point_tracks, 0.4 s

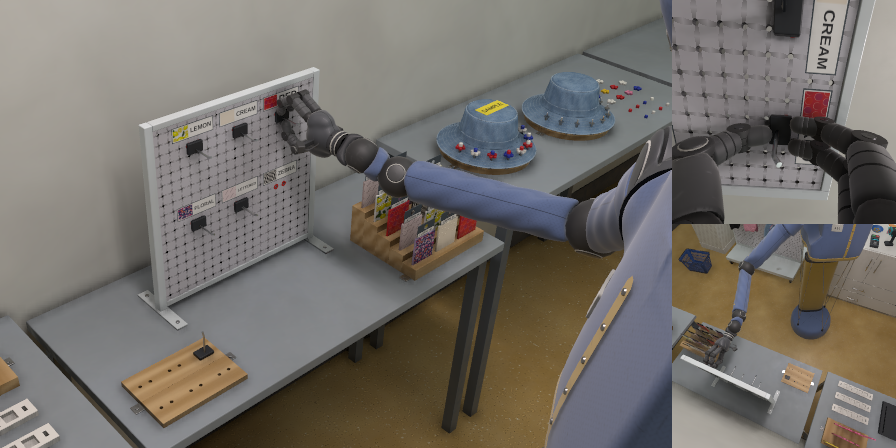R -125 -262 1994, -70 -42 58, 4 -83 -56, 19, tips 0 -26 160, 15 16 161, -15 16 161. Base. Camera 2076, 5 -83 -56
0: (317.1, 131.4, 1.924)
1: (282.7, 120.7, 2.005)
2: (282.8, 105.7, 1.983)
3: (0.000, -0.026, 0.160)
4: (0.015, 0.016, 0.161)
5: (-0.015, 0.016, 0.161)
base: (0.000, 0.000, 0.000)

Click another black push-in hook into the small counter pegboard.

0: (329.7, 137.8, 1.899)
1: (294.3, 129.2, 1.983)
2: (294.6, 109.0, 1.953)
3: (0.000, -0.032, 0.159)
4: (0.015, 0.027, 0.161)
5: (-0.015, 0.026, 0.161)
base: (0.000, 0.000, -0.001)
